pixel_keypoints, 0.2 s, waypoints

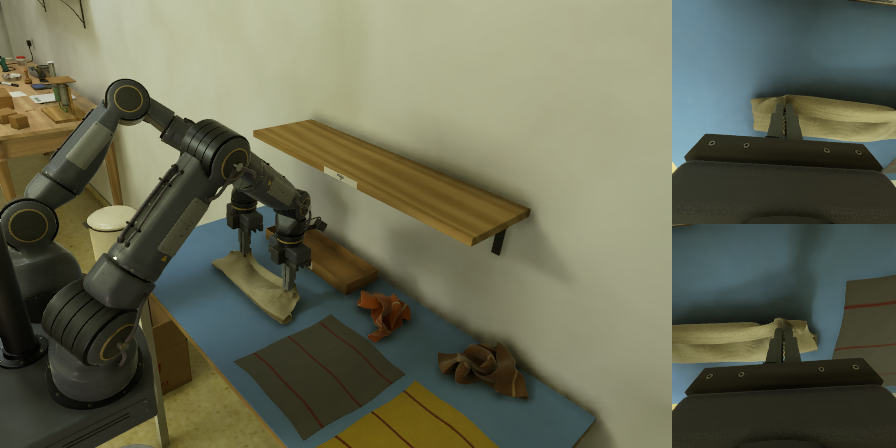R -118 148 1227, -8 88 47, 66 39 -64, 2. L -252 67 1361, -8 88 46, 66 39 -64, 2. Base. Camera 784, 6 -88 -48

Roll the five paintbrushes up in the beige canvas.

R459524511455584508458588512 L413476509415536511412533507 B500500500
